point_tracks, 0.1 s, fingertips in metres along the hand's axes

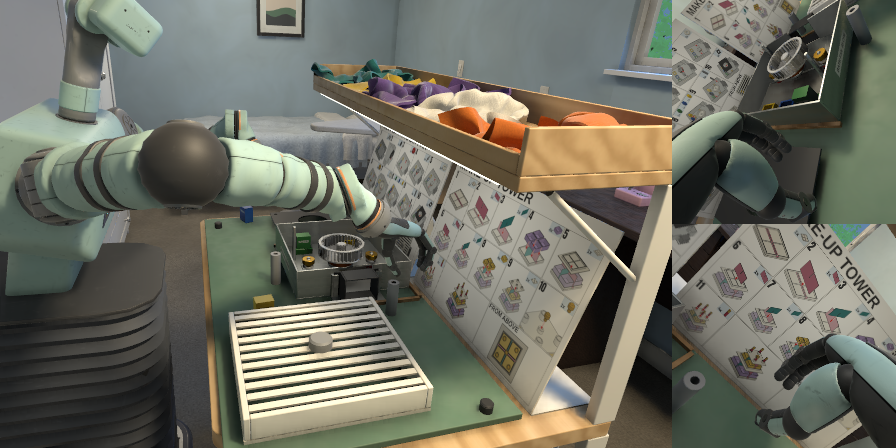R 128 76 838, 19 89 42, 94 -28 17, 33, tips 13 17 104, 17 62 105, 4 62 105. L -185 -70 1251, -5 93 36, -90 -20 39, 46, tips 12 -10 104, 18 -68 105, 3 -68 105. Base. Camera 521, 4 -93 -37
0: (398.9, 204.4, 0.787)
1: (394.0, 270.6, 0.833)
2: (421.6, 261.6, 0.842)
3 thumb: (0.013, 0.017, 0.104)
4 index: (0.017, 0.062, 0.105)
5 middle: (0.004, 0.062, 0.105)
10: (264.1, 151.3, 1.208)
11: (253.9, 194.3, 1.264)
12: (275.1, 198.6, 1.238)
13 thumb: (0.012, -0.010, 0.104)
14 index: (0.018, -0.068, 0.105)
15 middle: (0.003, -0.068, 0.105)
base: (0.000, 0.000, 0.000)

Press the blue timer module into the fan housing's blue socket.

0: (398.9, 204.4, 0.787)
1: (394.0, 270.7, 0.833)
2: (421.6, 261.7, 0.842)
10: (251.9, 147.9, 1.246)
11: (245.0, 188.9, 1.310)
12: (260.7, 194.6, 1.271)
15 middle: (0.003, -0.069, 0.105)
